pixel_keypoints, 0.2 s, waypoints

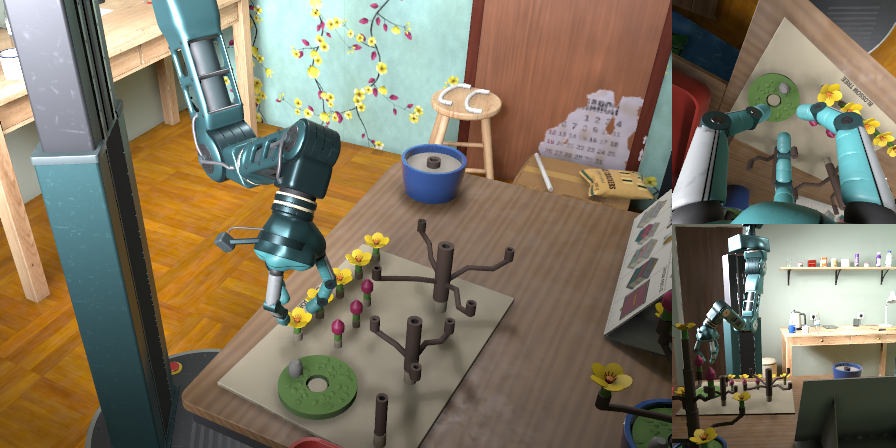R -64 121 1019, 0 83 55, 43 -50 75, 36, tips 0 -27 152, 23 13 152, -23 13 152. Base. Camera 824, 0 -83 -55

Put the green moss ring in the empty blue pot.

R454538511t500500500i500500500m500500500 B500500500
